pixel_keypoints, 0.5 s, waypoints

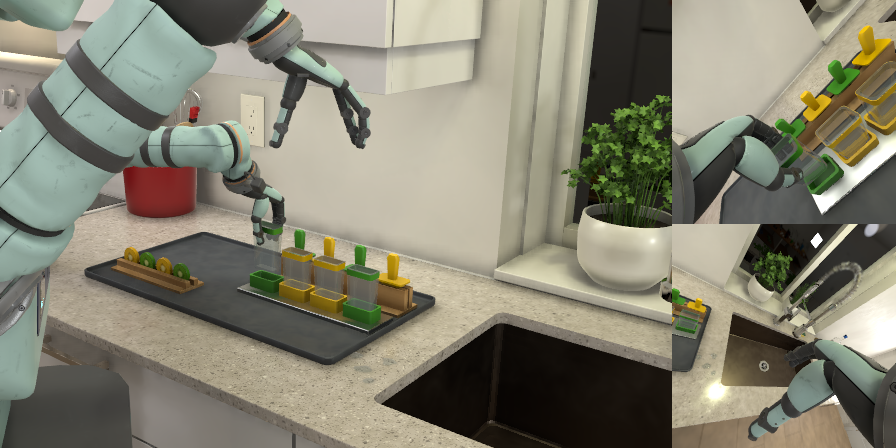R -22 -101 977, -3 95 30, 97 -5 25, 81, tips 13 -10 103, 18 89 104, 3 90 105. L -122 22 1468, -3 96 29, -59 22 -77, 20, tips 13 -21 104, 18 -54 106, 3 -55 105. Base. Camera 563, 2 -96 -29

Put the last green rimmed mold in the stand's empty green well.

R483218500439373500521370500 L431424500426525504436519496t501487496i499509497m500505498 B500500500
